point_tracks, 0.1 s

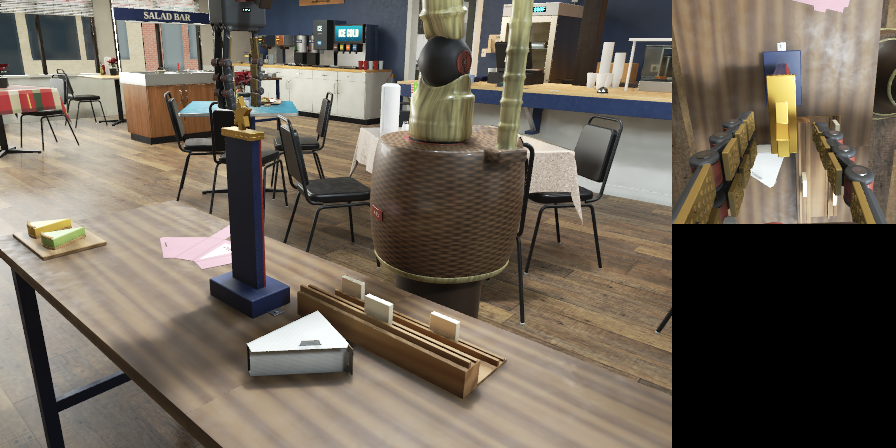R -176 -238 974, -1 95 32, 70 -23 68, 53. Base. Camera 511, 1 -95 -32
0: (237.4, 27.5, 0.935)
1: (224.2, 97.2, 0.949)
2: (256.4, 94.8, 0.999)
base: (0.000, 0.000, 0.000)

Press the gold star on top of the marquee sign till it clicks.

0: (239.9, 3.8, 0.927)
1: (218.4, 74.8, 0.929)
2: (266.3, 72.8, 1.003)
